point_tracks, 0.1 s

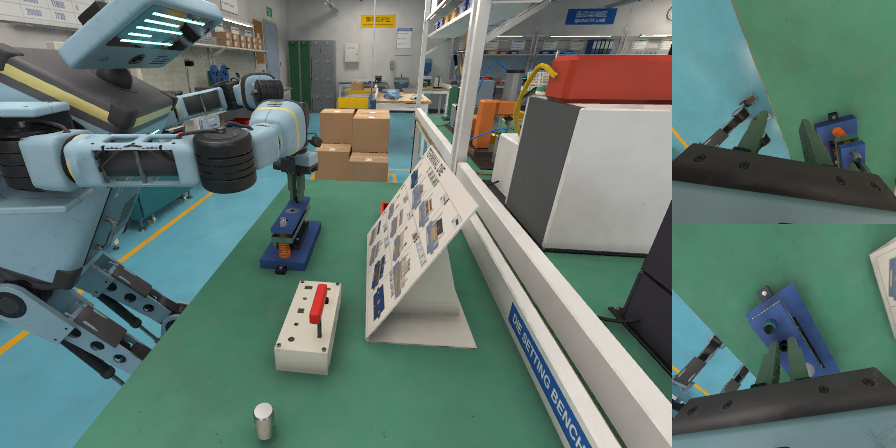R -106 -76 947, 0 90 43, 90 19 -39, 12. L -196 -196 1103, 0 91 41, 80 25 -55, 45. Base. Camera 449, 0 -91 -42
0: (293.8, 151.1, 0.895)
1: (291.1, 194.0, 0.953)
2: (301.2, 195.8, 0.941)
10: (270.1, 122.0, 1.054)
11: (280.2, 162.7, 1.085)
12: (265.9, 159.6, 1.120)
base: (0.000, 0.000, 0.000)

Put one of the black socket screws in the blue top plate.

0: (293.9, 151.8, 0.896)
1: (294.3, 194.5, 0.955)
2: (298.0, 196.6, 0.940)
10: (270.2, 121.9, 1.054)
11: (280.3, 162.6, 1.085)
12: (265.9, 159.5, 1.120)
